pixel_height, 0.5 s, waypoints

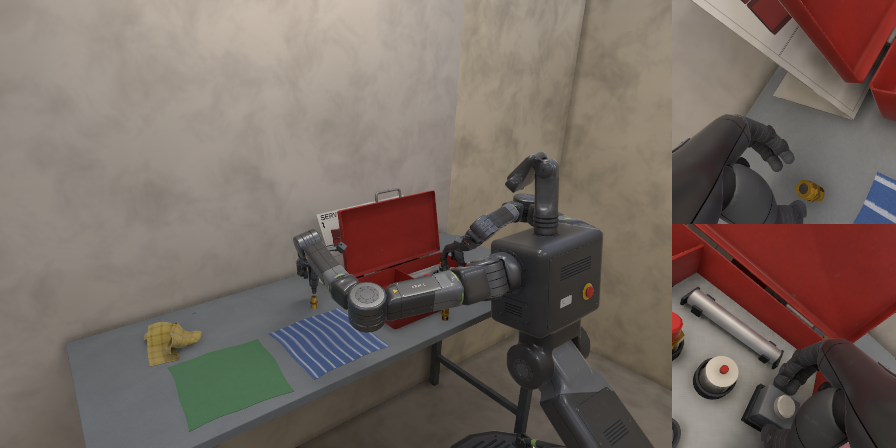R 418 728 1512, -1 100 2, -56 -2 83, 38, tips 15 21 124, 24 73 125, 6 74 125, -10 40 65, -21 39 59. L -80 701 1346, 0 100 -1, 7 -1 -100, 38, tips 15 -20 124, 24 -73 125, 6 -73 125, -10 -41 66, -21 -39 60. Base. Camera 782, 0 34 94, 100 1 0

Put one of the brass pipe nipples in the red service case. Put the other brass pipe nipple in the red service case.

R452256109500487500501t500500500i500500501m500499500r500500500l500500500 L313285081500500500501t500500500i500500500m500500500r500500500l501500499 B500500500
